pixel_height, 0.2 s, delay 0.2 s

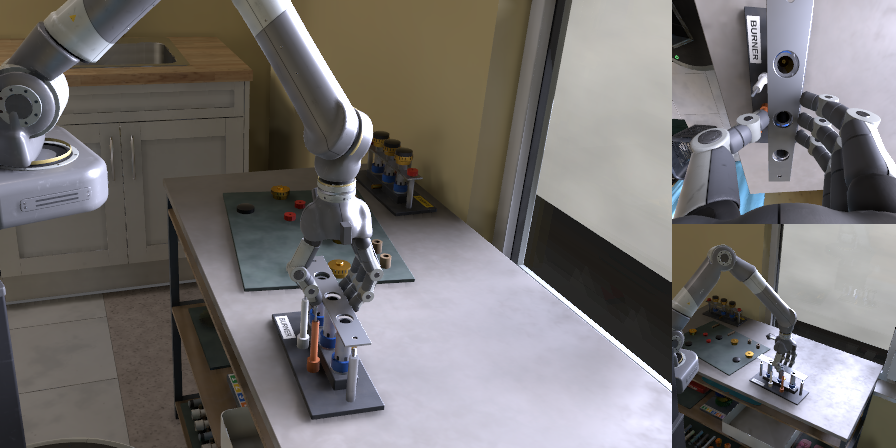R 34 621 1084, 4 100 2, 96 -4 28, 36, tips 0 -32 175, 30 28 178, 0 28 178, -30 28 178. Base. Camera 759, 3 42 91, 100 -6 0

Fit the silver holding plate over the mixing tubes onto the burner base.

R333293133500500500485t500519494i500490497m500490497r500490497 B500500500
